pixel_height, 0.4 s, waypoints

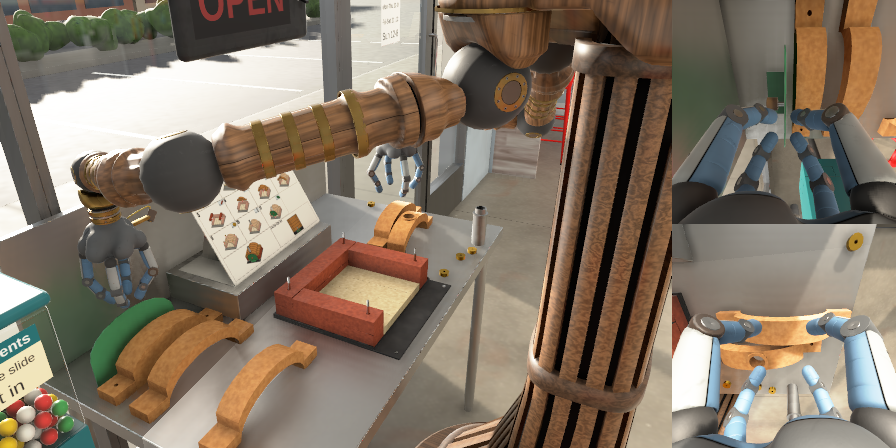R 170 628 1577, 0 100 0, 97 0 25, 91, tips 0 -55 178, 56 0 179, 0 55 179, -55 0 178. L -480 615 965, 0 100 0, 97 0 25, 34, tips 0 27 179, 27 0 179, 0 -26 179, -27 0 178. Base. Camera 787, -2 43 90, 100 4 0

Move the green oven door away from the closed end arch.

R395185159500500500499t500500500i500501500m501500500r500499500 L128311127500500500501t500500500i500500499m500500499r500500500 B500500500
